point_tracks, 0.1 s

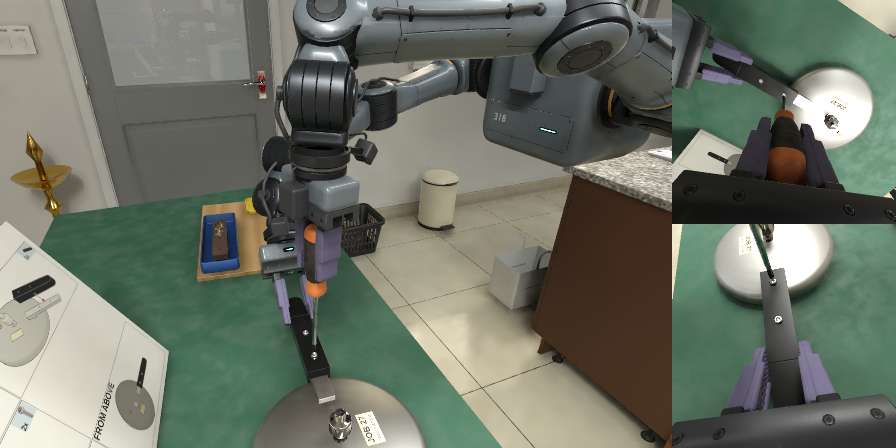R -61 151 683, 22 94 -28, -95 14 -27, 33. L -25 50 529, -4 90 44, 62 37 -70, 30. Base. Camera 499, 0 -89 -45
0: (285.0, 245.3, 0.716)
1: (313.4, 310.9, 0.690)
2: (282.5, 317.2, 0.676)
10: (318.2, 173.2, 0.477)
11: (327.5, 270.4, 0.512)
12: (305.0, 253.6, 0.546)
base: (0.000, 0.000, 0.000)

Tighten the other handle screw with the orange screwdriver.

0: (284.6, 245.1, 0.716)
1: (303.8, 312.5, 0.685)
2: (291.6, 315.0, 0.679)
10: (318.2, 176.4, 0.478)
11: (322.1, 267.0, 0.526)
12: (309.9, 261.7, 0.536)
